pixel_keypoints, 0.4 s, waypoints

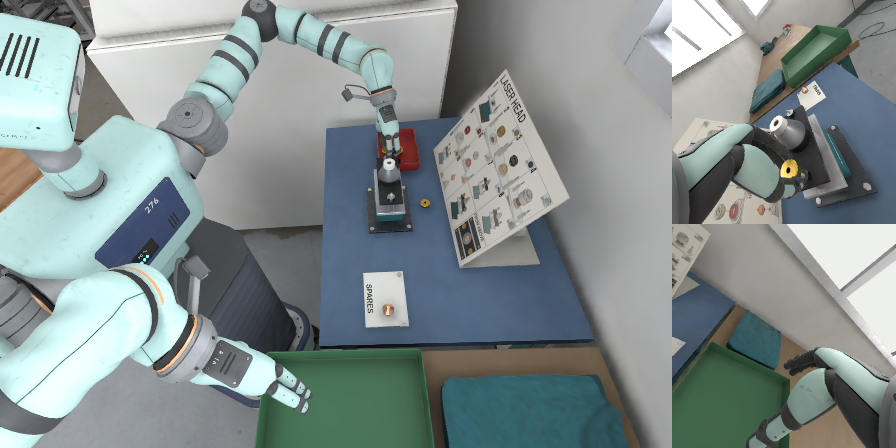R -83 195 427, 11 57 82, 91 28 -31, 81, tips 13 -10 103, 18 89 104, 3 90 105. L 132 -192 886, 11 57 82, -34 -75 56, 21, tips 13 -22 104, 17 -56 105, 3 -55 105. Base. Camera 801, -11 -57 -82

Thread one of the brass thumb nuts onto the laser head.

R400695500 L550331502547384497552393506t501484496i500510497m500506498
